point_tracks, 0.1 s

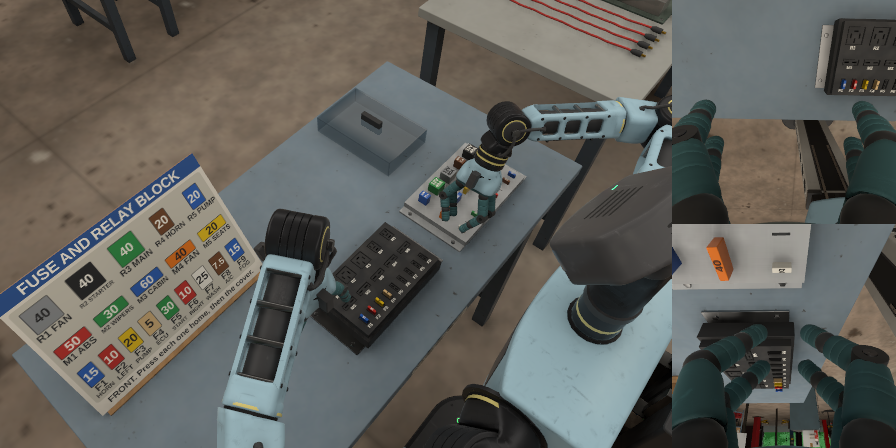R 256 -11 1129, -29 79 53, 74 54 -39, 27, tips 19 -22 131, 19 22 131, -19 21 131, -19 -21 131. L -42 146 843, 2 58 82, 66 -62 42, 112, tips 19 66 131, 19 -66 131, -19 -66 131, -19 66 131. Base. Camera 1026, -2 -58 -82
0: (483.7, 168.6, 1.064)
1: (449.0, 211.4, 1.138)
2: (467.9, 223.6, 1.119)
3: (0.019, -0.022, 0.131)
4: (0.019, 0.022, 0.131)
5: (-0.019, 0.021, 0.131)
6: (-0.019, -0.021, 0.131)
10: (302.7, 278.7, 0.745)
11: (335.7, 288.3, 0.871)
12: (278.0, 347.4, 0.815)
13: (0.019, 0.066, 0.131)
14: (0.019, -0.066, 0.131)
15: (-0.019, -0.066, 0.131)
16: (-0.019, 0.066, 0.131)
base: (0.000, 0.000, 0.000)

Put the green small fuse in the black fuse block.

0: (498.0, 157.2, 1.105)
1: (463.9, 199.3, 1.179)
2: (482.4, 210.8, 1.160)
10: (302.5, 278.7, 0.745)
11: (335.5, 288.4, 0.871)
12: (277.8, 347.4, 0.815)
